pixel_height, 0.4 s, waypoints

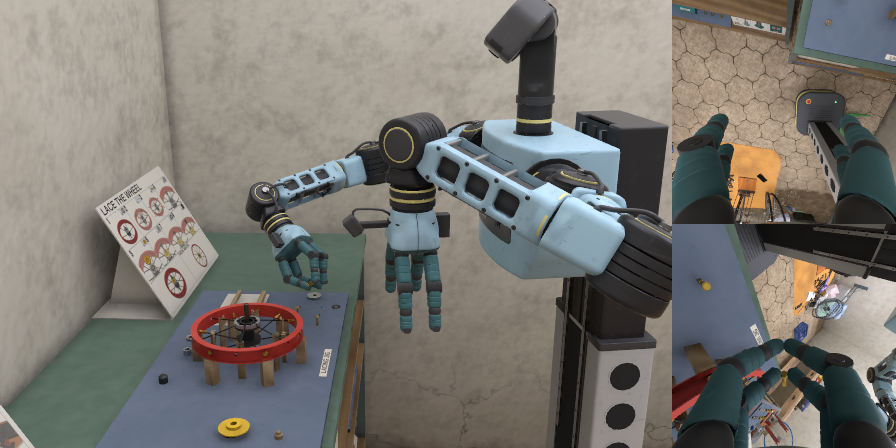R -55 546 1358, 52 61 -60, 68 -72 -14, 0, tips 19 -7 130, 19 7 130, -19 11 131, -19 -11 131. L 94 390 889, 0 100 0, -8 0 100, 112, tips 19 66 131, 19 -66 131, -19 -66 131, -19 66 131. Base. Camera 683, -1 30 95, 100 2 0

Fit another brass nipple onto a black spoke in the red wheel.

R313287137472421552500t500500500i500499500m500496499r500504499 L410301293500500500500 B500500500
